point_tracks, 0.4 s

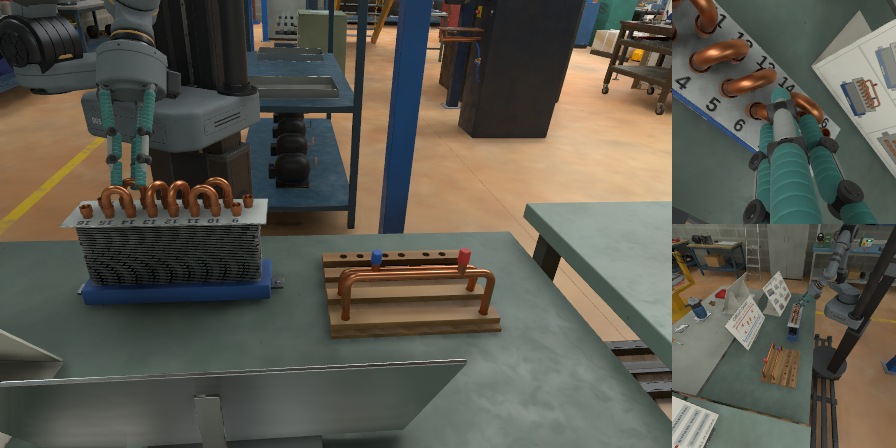R -314 -69 675, 3 99 -10, 9 -10 -99, 24. Base. Camera 483, 3 -87 -49
0: (131.0, 102.2, 0.687)
1: (135.4, 180.8, 0.697)
2: (124.5, 174.9, 0.653)
base: (0.000, 0.000, 0.000)

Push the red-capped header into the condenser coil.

0: (146.0, 74.7, 0.678)
1: (151.7, 155.8, 0.696)
2: (138.6, 145.6, 0.638)
